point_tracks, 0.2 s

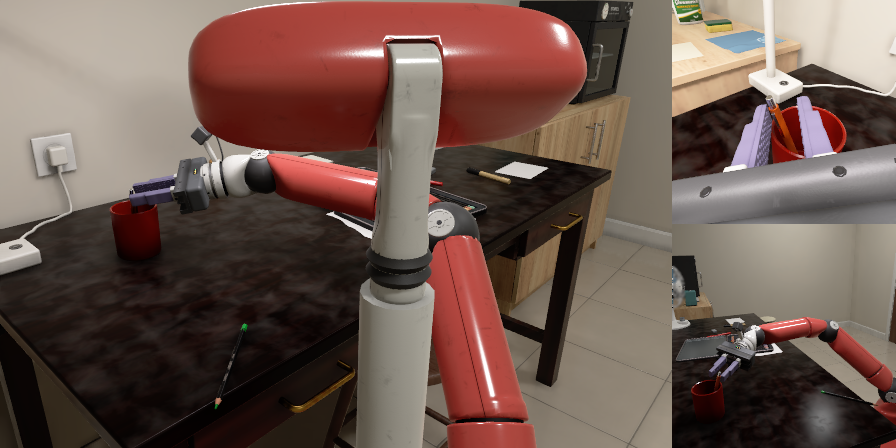R -347 -53 956, -98 18 -2, -13 -58 80, 26. Camera 435, 1 -93 -37
0: (205.8, 181.0, 0.959)
1: (136.3, 200.2, 0.938)
2: (140.6, 186.0, 0.975)

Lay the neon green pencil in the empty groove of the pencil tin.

0: (217.3, 171.8, 0.943)
1: (148.6, 196.7, 0.920)
2: (151.2, 180.6, 0.959)
